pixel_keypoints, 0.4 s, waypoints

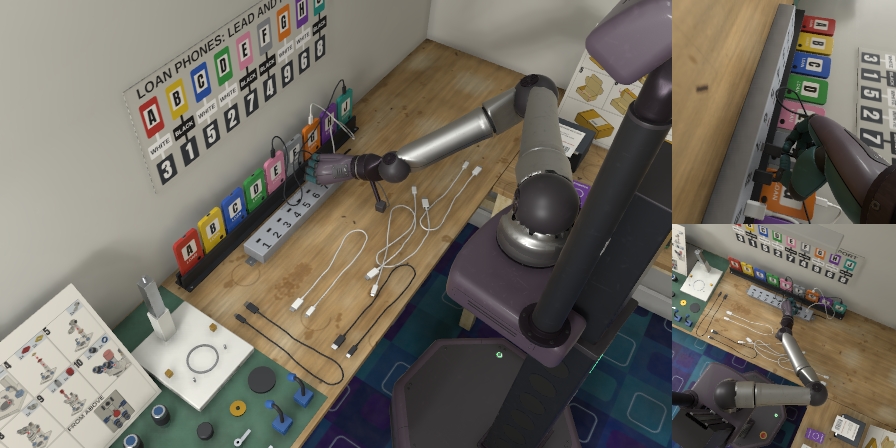R -52 -141 1563, -44 -25 86, -89 27 -37, 0, tips 16 38 104, 19 55 107, 6 44 73, -10 40 65, -21 39 59. Base. Camera 1168, 0 -65 -76

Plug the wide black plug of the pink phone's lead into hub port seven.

R499435506483421505476424505t503507498i502490496m500500496r500500496l501501496 B500500500
